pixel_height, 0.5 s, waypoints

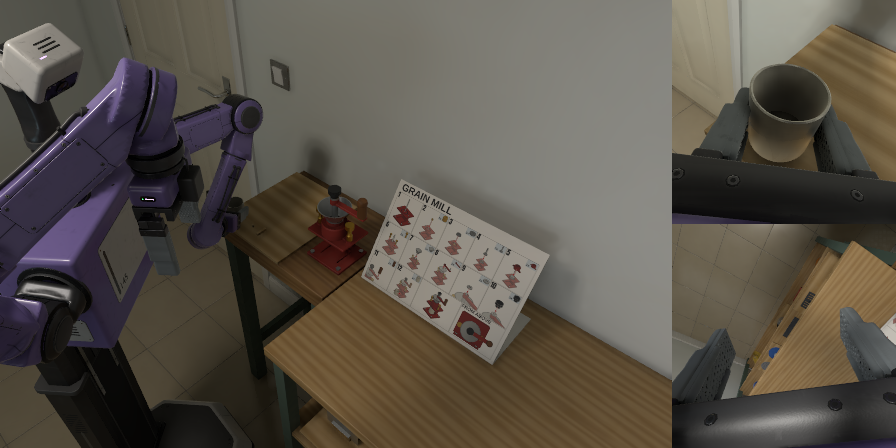R -217 483 526, 0 100 0, 7 0 100, 94. L -314 1020 1242, 23 35 91, 97 0 -25, 54. Base. Camera 1085, 0 66 75, 100 1 0

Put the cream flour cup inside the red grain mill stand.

R179239601500500500500 L282239060501546500491 B500500500
